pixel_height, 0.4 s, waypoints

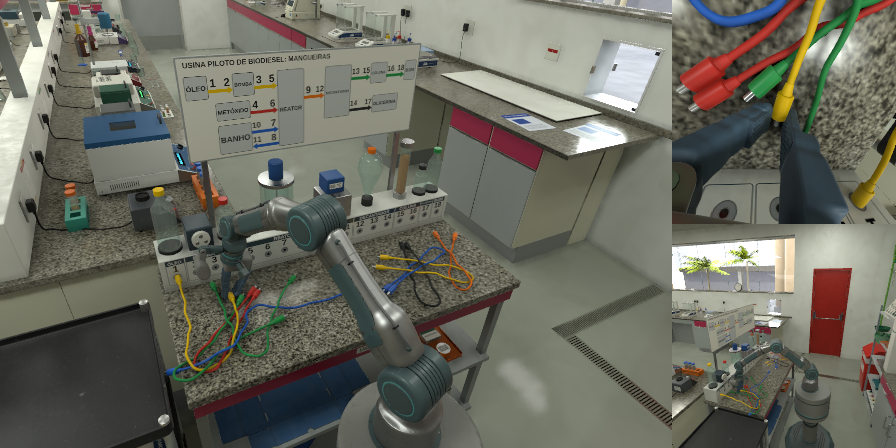R -306 950 1014, -18 98 -8, -89 -20 -40, 16. Base. Camera 962, 2 55 83, 100 -4 0

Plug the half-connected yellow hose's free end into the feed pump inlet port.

R223287012501500500485 B500500500
